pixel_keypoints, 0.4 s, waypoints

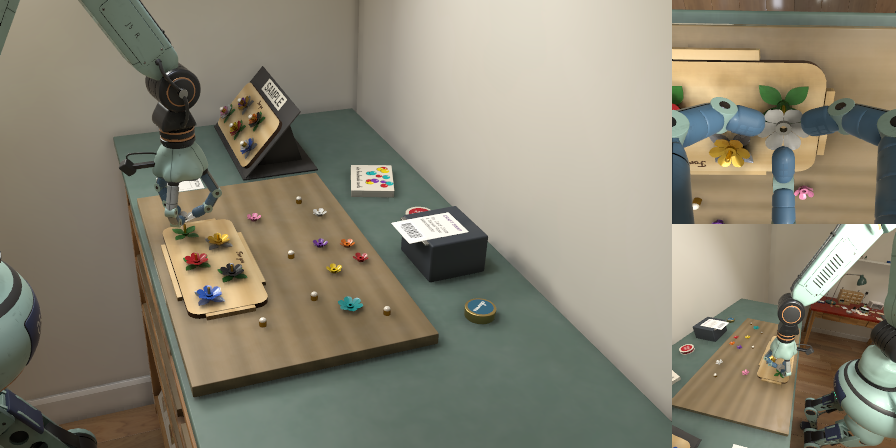R -273 -11 1434, -1 87 49, 17 -48 86, 29, tips 0 -24 132, 20 11 132, -18 10 132. Base. Camera 761, 1 -87 -49

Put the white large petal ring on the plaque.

R344410504347506509353492500t500502499i495497497m505498497 B500500500
